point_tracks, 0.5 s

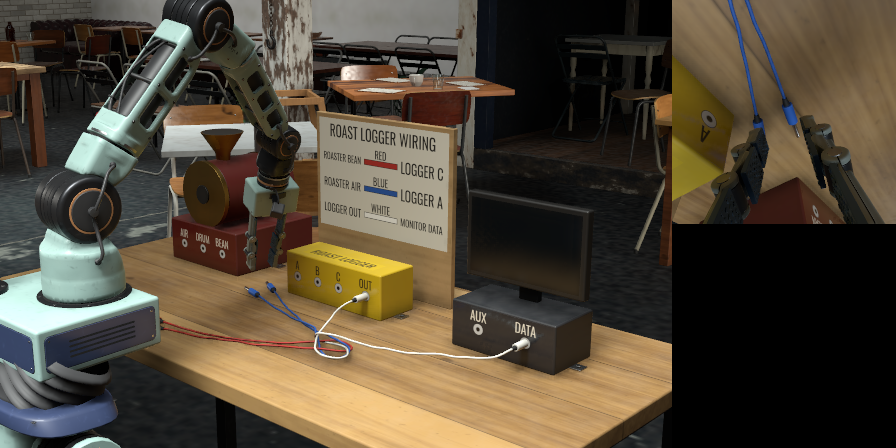R -152 69 2089, -15 84 53, -89 12 -44, 36. Base. Camera 680, -1 -97 -25
0: (268.2, 207.5, 2.026)
1: (273.9, 254.5, 2.101)
2: (249.2, 258.2, 2.077)
base: (0.000, 0.000, 0.000)

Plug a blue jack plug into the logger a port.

0: (261.5, 205.8, 2.045)
1: (266.6, 252.2, 2.122)
2: (242.6, 256.3, 2.095)
